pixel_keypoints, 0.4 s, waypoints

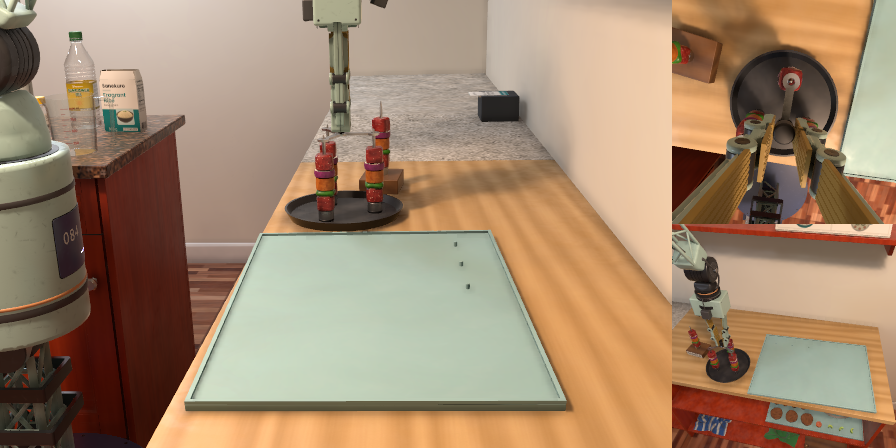R 9 -193 1426, 3 95 30, -4 30 -95, 24. Base. Camera 1308, -3 -95 -30

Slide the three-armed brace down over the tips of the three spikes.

R502257505504356497504359513 B500500500
